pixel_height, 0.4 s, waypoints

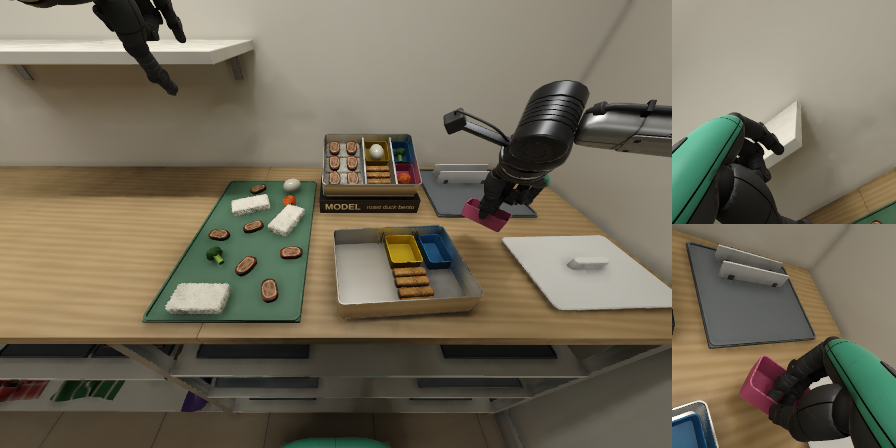R 291 277 342, 0 100 2, 70 -1 71, 0, tips 15 41 125, 24 55 126, 6 54 126, -10 41 59, -22 41 53. L -222 40 381, 0 82 57, 1 57 -82, 48, tips 15 -4 124, 15 -90 125, 6 -44 74, -10 -40 66, -22 -39 59. Base. Head 0 34. Camera 402, 0 67 74, 100 0 0

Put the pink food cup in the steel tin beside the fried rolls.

R467234123498553500500t501507498i500496499m500497499r500500500l500500500 L172056362500500500501t500500500i500500500m500500500r500500500l500500500 B500500500 E500500
